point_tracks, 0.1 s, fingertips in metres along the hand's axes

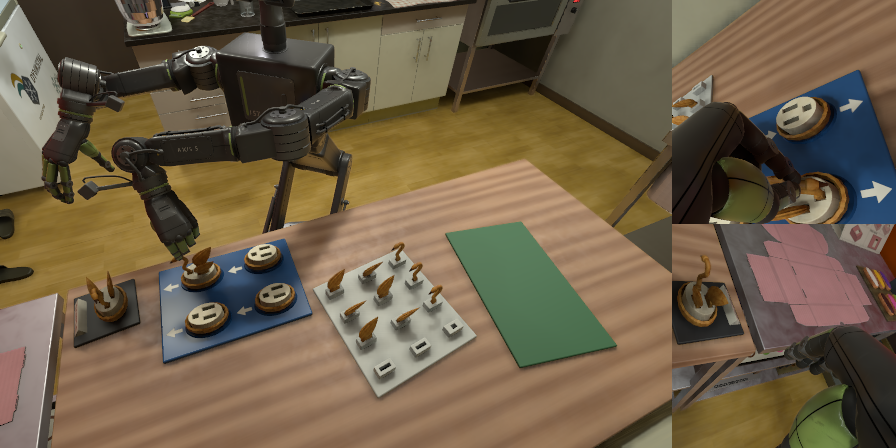R -561 -95 802, -2 69 72, -38 66 -64, 96, tips 15 -12 123, 21 106 124, 4 106 125, -13 107 122, -28 104 102. L -340 65 766, -2 68 73, -61 -59 53, 0, tips 14 -41 124, 19 -49 125, 6 -45 63, -10 -42 56, -22 -42 51. Base. Camera 728, 2 -68 -73
0: (59.3, 135.3, 0.715)
1: (108.4, 166.9, 0.839)
2: (65.9, 197.0, 0.764)
3 thumb: (0.015, -0.012, 0.123)
4 index: (0.021, 0.106, 0.124)
5 middle: (0.004, 0.106, 0.125)
6 ring: (-0.013, 0.107, 0.122)
7 little: (-0.028, 0.104, 0.102)
10: (159.3, 214.5, 0.679)
11: (176.8, 250.2, 0.772)
12: (180.3, 256.0, 0.761)
13 thumb: (0.014, -0.041, 0.124)
14 index: (0.019, -0.049, 0.125)
15 middle: (0.006, -0.045, 0.063)
16 ring: (-0.010, -0.042, 0.056)
17 little: (-0.022, -0.042, 0.051)
base: (0.000, 0.000, 0.000)

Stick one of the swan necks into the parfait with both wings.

0: (59.1, 135.5, 0.714)
1: (108.3, 167.1, 0.839)
2: (65.7, 197.2, 0.764)
10: (159.9, 215.7, 0.681)
11: (177.4, 251.0, 0.775)
12: (180.9, 256.8, 0.764)
13 thumb: (0.017, -0.058, 0.117)
14 index: (0.020, -0.033, 0.117)
16 ring: (-0.011, -0.042, 0.056)
